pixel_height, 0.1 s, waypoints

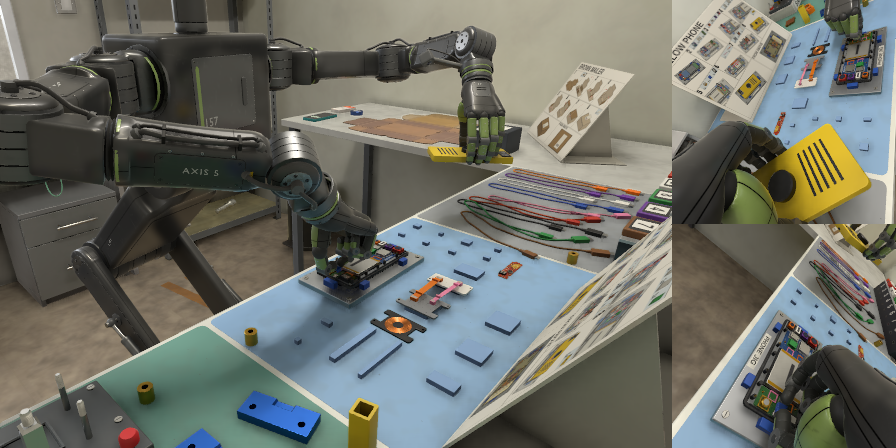R 6 358 639, 0 100 0, 67 0 74, 0, tips 17 35 106, 19 56 108, 7 45 63, -10 43 56, -22 42 51. L 266 243 926, -3 100 0, -1 0 100, 67, tips 13 -7 124, 21 -89 126, 4 -90 125, -12 -91 122, -27 -85 109. Base. Camera 388, 0 40 92, 100 -1 0

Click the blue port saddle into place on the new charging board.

R338274023501503499499t500506497i501494497m500499500r500500501l501500500 L467151145500499500485t507438476i499537494m499521497r500511500 B500501500
